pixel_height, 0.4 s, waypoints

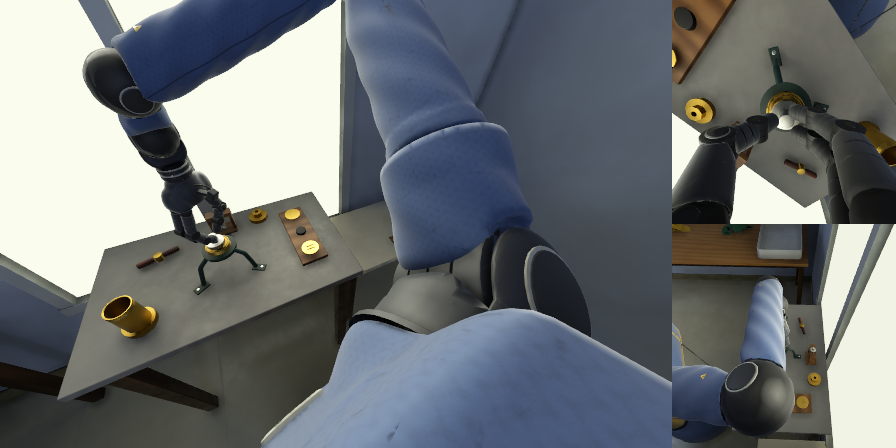R -338 447 414, 1 100 0, -38 0 -93, 14, tips 0 -18 176, 15 15 177, -15 21 178. Base. Camera 606, 0 71 70, 100 0 0

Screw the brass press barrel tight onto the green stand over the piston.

R195228188500491500559t500468501i500534501m500531500 B501501500
